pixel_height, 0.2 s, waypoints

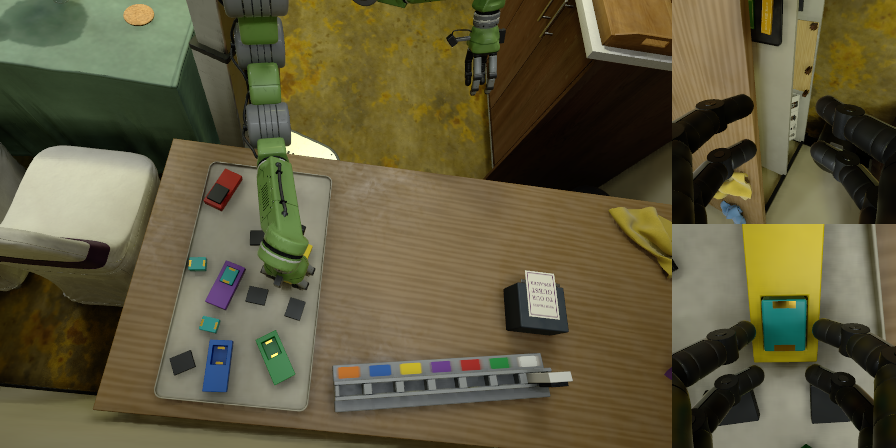R -23 940 244, 2 100 6, 94 0 -34, 38, tips 18 -27 147, 18 28 147, -18 23 146, -18 -23 146. L 458 791 735, 20 88 -43, 8 43 90, 42, tips 19 29 147, 18 -29 147, -18 -28 147, -18 29 147. Base. Camera 981, 9 92 37, 100 -10 0

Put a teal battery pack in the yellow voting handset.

R281270061500510501499t500500500i500498500m500502501r500497501 L477084190500500500501t500500500i500500500m500500500r500500500 B500500500
